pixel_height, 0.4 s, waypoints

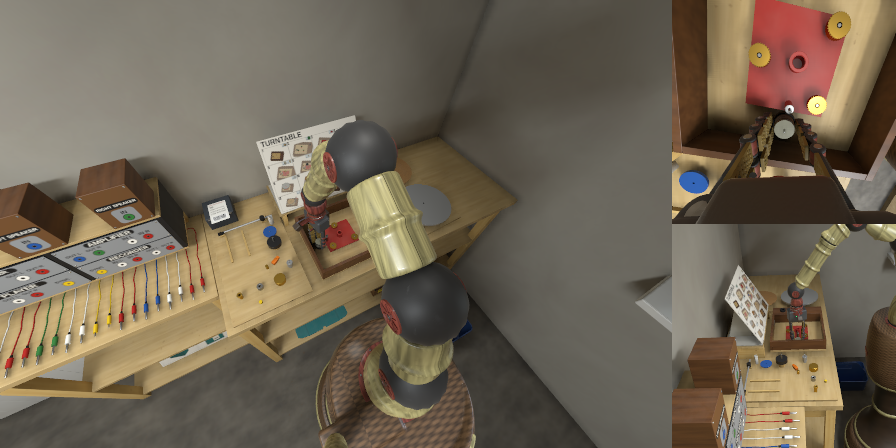R -67 845 538, 0 100 -1, 64 -1 -77, 37. Base. Camera 899, 0 80 59, 100 0 0

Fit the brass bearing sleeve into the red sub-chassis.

R318239063500500500504
